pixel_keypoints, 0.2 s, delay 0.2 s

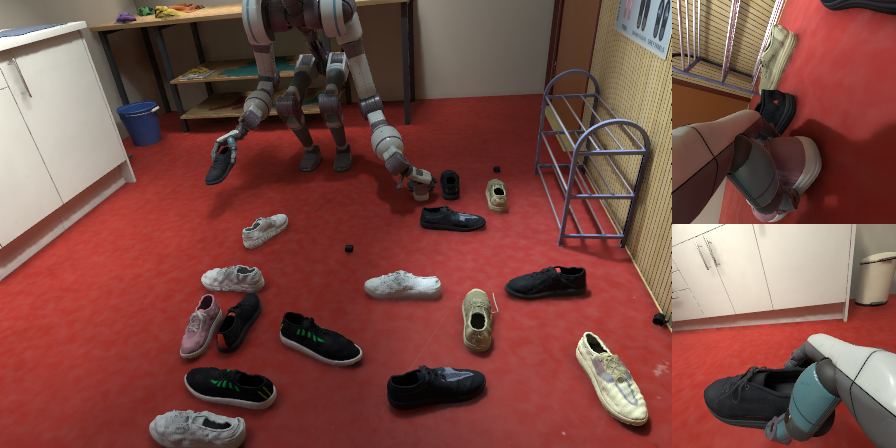R -567 -319 2357, -7 98 -17, -97 -2 25, 68, tips 21 8 153, 30 93 155, 6 98 154. L 413 -173 2289, 10 40 91, -99 10 7, 62, tips 21 -17 153, 29 -101 154, 6 -98 154. Base. Camera 1109, -11 -85 -51

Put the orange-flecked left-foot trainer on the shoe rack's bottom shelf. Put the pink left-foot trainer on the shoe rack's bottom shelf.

R390370500394404501380404499t503525498i500485497m500493499 L584421494576440494589438495t502473495i500522497m500510498 B500500500
